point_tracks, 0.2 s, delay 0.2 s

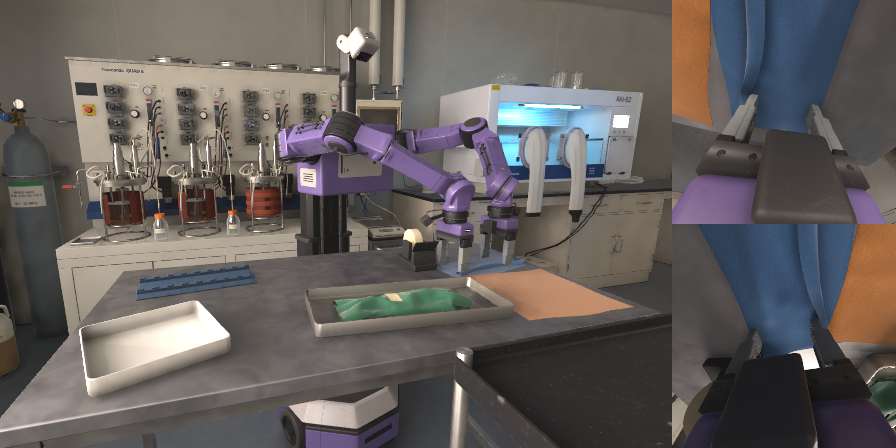R 326 114 1021, 1 98 20, 42 18 -89, 71. L 478 99 1093, 0 98 20, -42 -18 89, 71. Base. Camera 330, 0 -98 -20
0: (453.9, 221.7, 0.997)
1: (440.5, 259.3, 1.061)
2: (463.6, 268.4, 0.980)
10: (498.2, 216.5, 1.070)
11: (482.6, 252.1, 1.134)
12: (507.4, 260.0, 1.053)
base: (0.000, 0.000, 0.000)

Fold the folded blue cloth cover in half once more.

0: (455.1, 223.1, 0.993)
1: (441.4, 260.8, 1.058)
2: (464.8, 270.1, 0.976)
10: (499.8, 217.5, 1.066)
11: (484.0, 253.1, 1.130)
12: (509.1, 261.1, 1.049)
